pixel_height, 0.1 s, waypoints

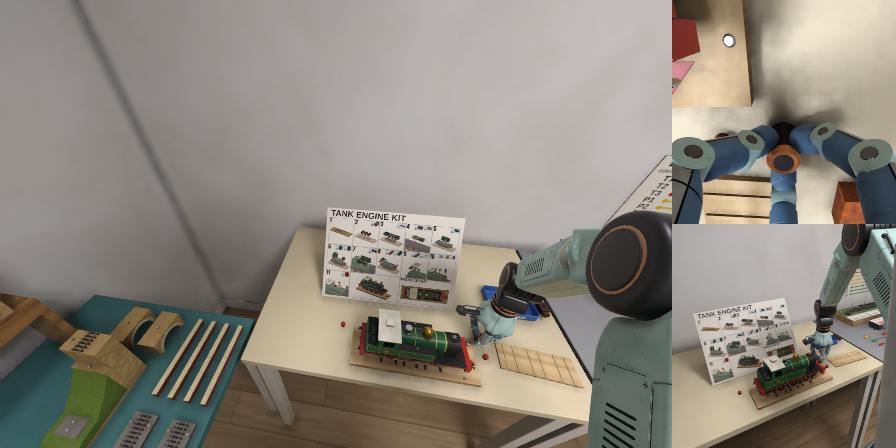R 415 693 343, 0 100 0, 64 0 77, 10, tips 0 -13 146, 11 7 146, -11 6 146. Base. Camera 716, 0 63 78, 100 0 0

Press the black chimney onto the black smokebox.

R480336023500500500490t500510495i487492492m514493492 B500500500
